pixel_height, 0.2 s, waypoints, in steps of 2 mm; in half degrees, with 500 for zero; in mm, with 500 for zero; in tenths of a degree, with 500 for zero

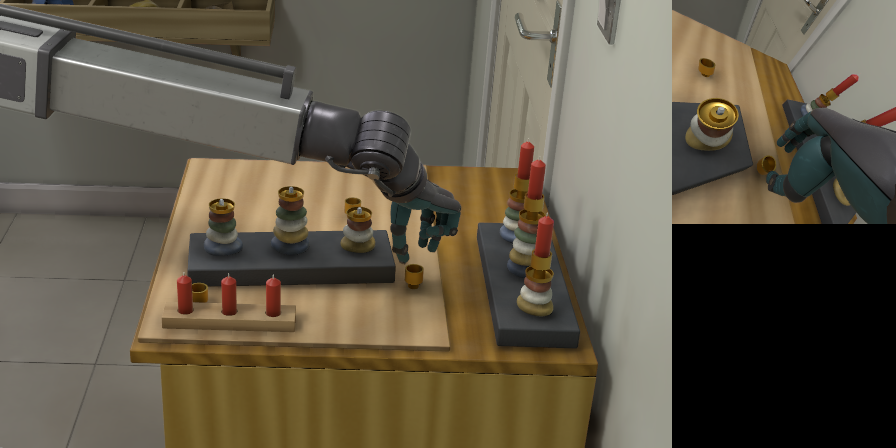R 136 792 1390, -1 100 0, 68 1 73, 38, tips 15 21 122, 24 73 122, 7 74 123, -8 31 78, -18 33 70. Base. Camera 1667, 1 48 88, 100 -3 0

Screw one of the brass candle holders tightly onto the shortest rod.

R415251434500500499499t500500500i500500500m500500500r500500499l501499501 B500500500
